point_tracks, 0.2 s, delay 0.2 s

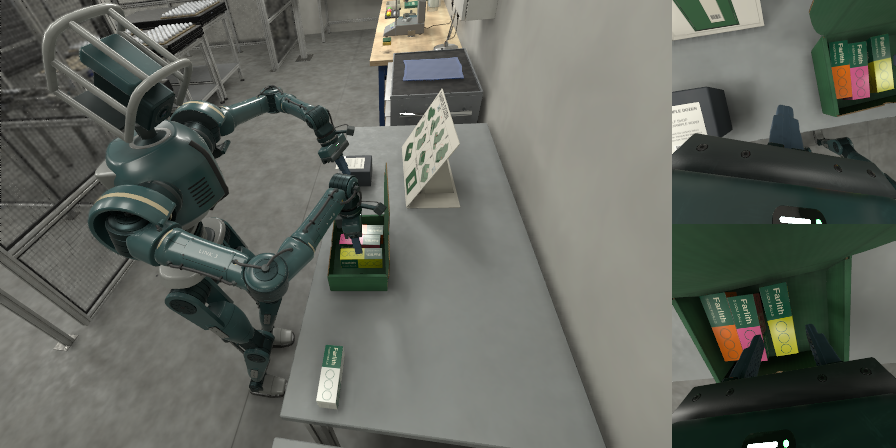R 67 51 957, 23 70 67, -5 70 -71, 59. L 36 -179 1117, 46 75 48, -49 66 -58, 0. Base. Camera 1701, -11 -71 -69
0: (349.6, 210.8, 0.876)
1: (357.5, 230.8, 0.985)
2: (357.6, 250.3, 0.929)
10: (329.3, 141.3, 1.060)
11: (344.0, 173.1, 1.111)
12: (346.7, 169.9, 1.123)
base: (0.000, 0.000, 0.000)

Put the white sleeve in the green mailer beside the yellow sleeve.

0: (343.5, 232.8, 0.806)
1: (344.8, 249.8, 0.925)
2: (358.1, 275.3, 0.854)
10: (329.4, 141.3, 1.059)
11: (344.0, 173.2, 1.111)
12: (346.7, 169.9, 1.122)
